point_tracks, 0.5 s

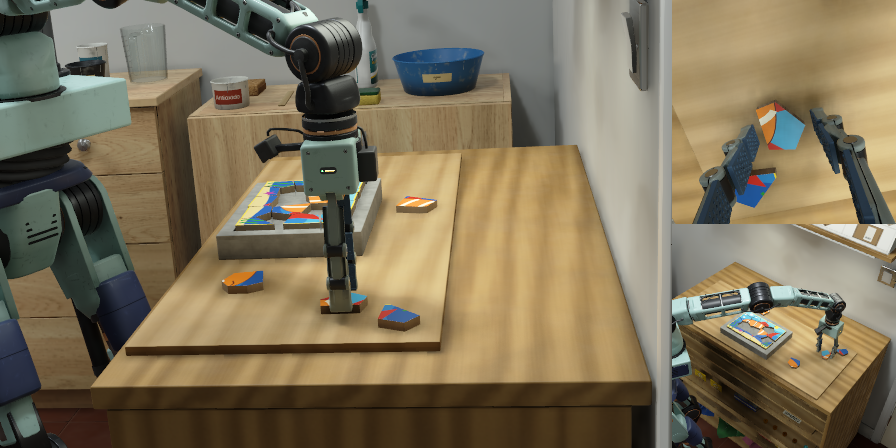R 8 72 1324, 8 95 29, 11 -29 95, 59. Base. Camera 491, -7 -95 -29
0: (334.1, 186.1, 1.290)
1: (338.7, 294.5, 1.286)
2: (345.3, 271.7, 1.362)
base: (0.000, 0.000, 0.000)

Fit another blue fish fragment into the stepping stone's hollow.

0: (334.2, 186.7, 1.290)
1: (341.0, 287.3, 1.312)
2: (343.4, 279.5, 1.337)
